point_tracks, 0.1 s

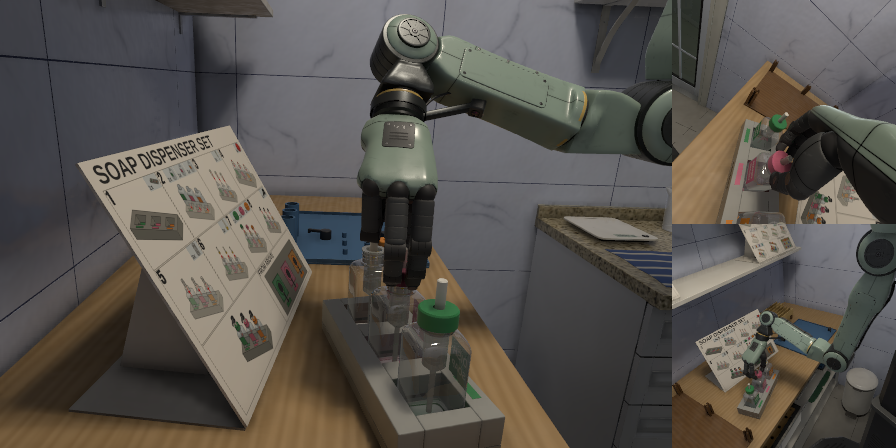R 75 45 538, -5 95 29, -13 29 -95, 32, tips 19 30 148, 31 81 150, 8 82 149, -14 51 68. Base. Camera 341, 4 -96 -28
0: (411.9, 156.8, 0.503)
1: (401.7, 254.7, 0.563)
2: (401.8, 271.6, 0.513)
3: (0.019, 0.030, 0.148)
4: (0.031, 0.081, 0.150)
5: (0.008, 0.082, 0.149)
6: (-0.014, 0.051, 0.068)
base: (0.000, 0.000, 0.000)

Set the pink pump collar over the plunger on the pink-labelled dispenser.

0: (412.2, 157.9, 0.503)
1: (405.6, 258.2, 0.555)
2: (398.8, 269.6, 0.521)
3: (0.020, 0.039, 0.147)
4: (0.030, 0.076, 0.149)
5: (0.008, 0.078, 0.148)
6: (-0.014, 0.051, 0.067)
